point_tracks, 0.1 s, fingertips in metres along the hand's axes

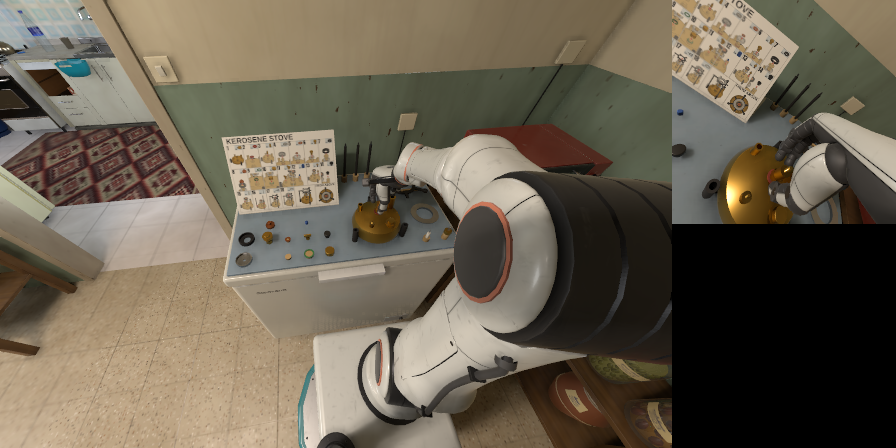R 152 -71 797, 0 64 77, -11 -76 64, 36, tips 22 38 177, 34 95 178, 9 95 178, -14 57 93, -31 55 84. Base. Head -8 50. Camera 708, 0 -64 -77
0: (383.3, 175.8, 0.705)
1: (379.6, 208.6, 0.779)
2: (376.0, 197.5, 0.815)
3 thumb: (0.022, 0.038, 0.177)
4 index: (0.034, 0.095, 0.178)
5 middle: (0.009, 0.095, 0.178)
6 ring: (-0.014, 0.057, 0.093)
7 little: (-0.031, 0.055, 0.084)
base: (0.000, 0.000, 0.000)
head: (-0.141, 0.872)

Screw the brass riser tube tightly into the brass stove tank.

0: (383.5, 175.5, 0.705)
1: (380.9, 208.2, 0.779)
2: (375.0, 197.4, 0.814)
3 thumb: (0.022, 0.037, 0.177)
4 index: (0.034, 0.096, 0.178)
6 ring: (-0.014, 0.058, 0.093)
7 little: (-0.030, 0.055, 0.084)
